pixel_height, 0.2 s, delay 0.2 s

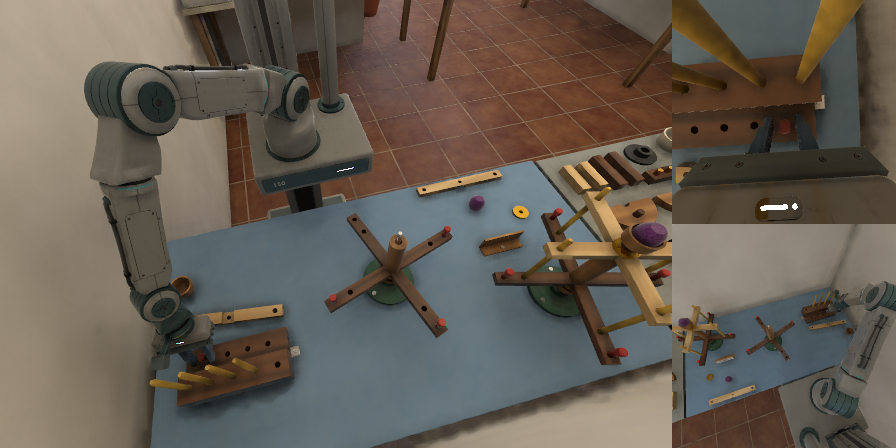R -353 748 110, 8 94 -34, -97 -1 -24, 31. Base. Camera 799, -4 84 54, 100 5 0

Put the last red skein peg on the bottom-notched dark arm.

R201357052500500500469 B500500500
